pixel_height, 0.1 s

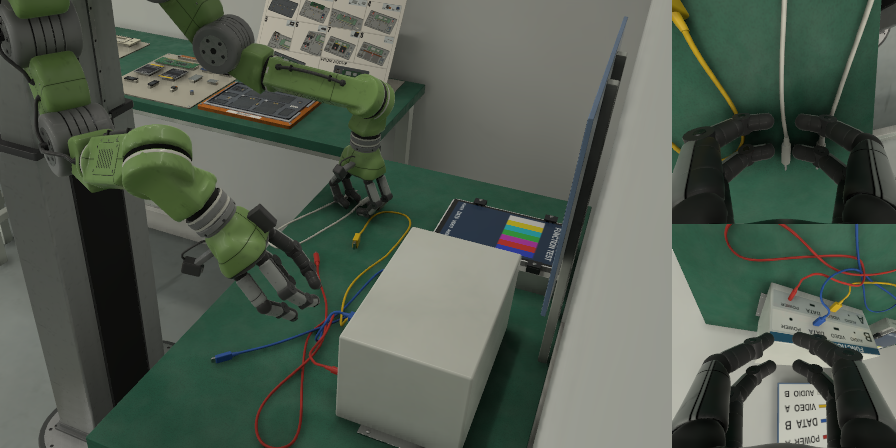R -27 577 730, 67 74 -2, 3 0 100, 19, tips 18 -18 146, 18 17 146, -18 18 147, -18 -18 146. L 72 770 1274, -4 100 4, -77 -5 64, 20, tips 18 18 131, 18 -18 131, -18 -17 130, -18 18 130. Base. Camera 769, 2 54 84, 100 -3 0

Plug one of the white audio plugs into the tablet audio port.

R300296191500500500501t500500500i500500500m500500500r500500500 L357208000500500500496t500496500i500503500m500503500r500498500 B500500500
